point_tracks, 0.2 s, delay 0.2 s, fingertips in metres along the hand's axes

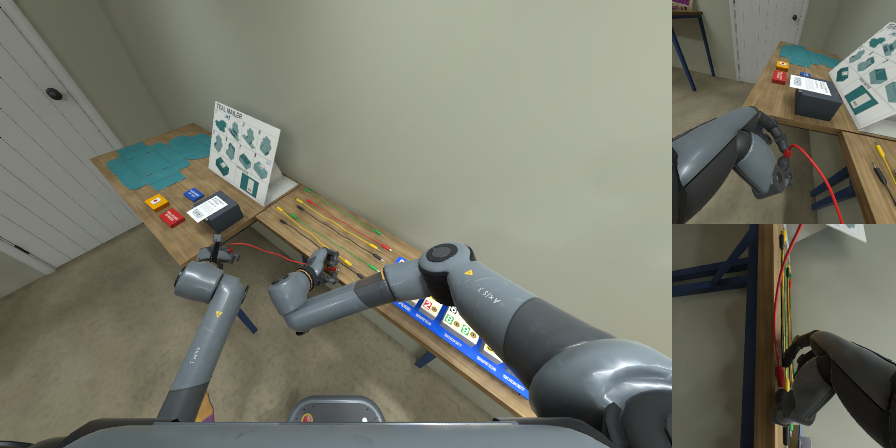R 0 137 708, 70 31 64, -9 -86 51, 19, tips 17 22 108, 26 71 109, 6 44 75, -13 40 67. L -316 90 679, 33 0 94, 94 13 -33, 0, tips 17 -34 108, 25 -55 110, 6 -45 63, -14 -44 56. Base. Head 0 48. Camera 625, 0 -67 -74
0: (305.0, 258.5, 0.631)
1: (335.6, 272.3, 0.698)
2: (334.4, 260.4, 0.718)
3 thumb: (0.017, 0.022, 0.108)
4 index: (0.026, 0.071, 0.109)
5 middle: (0.006, 0.044, 0.075)
6 ring: (-0.013, 0.040, 0.067)
10: (194.2, 258.5, 0.566)
11: (233.3, 253.3, 0.676)
12: (228.2, 252.1, 0.683)
13 thumb: (0.017, -0.034, 0.108)
14 index: (0.025, -0.055, 0.110)
15 middle: (0.006, -0.045, 0.063)
16 ring: (-0.014, -0.044, 0.056)
base: (0.000, 0.000, 0.000)
head: (-0.001, 0.836)

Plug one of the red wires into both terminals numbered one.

0: (304.7, 258.1, 0.629)
1: (335.5, 272.1, 0.695)
2: (334.3, 259.9, 0.716)
3 thumb: (0.018, 0.021, 0.108)
4 index: (0.026, 0.071, 0.108)
6 ring: (-0.013, 0.040, 0.066)
10: (194.3, 258.4, 0.566)
11: (233.4, 253.2, 0.676)
12: (228.2, 252.1, 0.683)
13 thumb: (0.021, -0.047, 0.101)
14 index: (0.024, -0.041, 0.100)
